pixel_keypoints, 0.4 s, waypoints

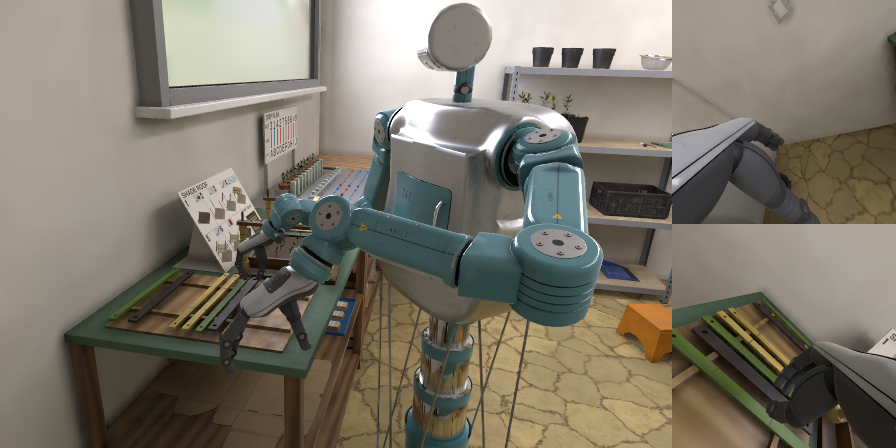R -235 144 1307, -2 95 32, -98 -8 18, 21, tips 16 29 124, 21 65 126, 4 65 126. L -102 190 697, -3 95 32, 91 -11 40, 96, tips 15 12 123, 21 -106 124, 4 -106 125. Base. Camera 1456, 3 -95 -32

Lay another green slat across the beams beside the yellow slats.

R412539489422600489405597490t500500499i500501499m500500500 L430579500 B500500500
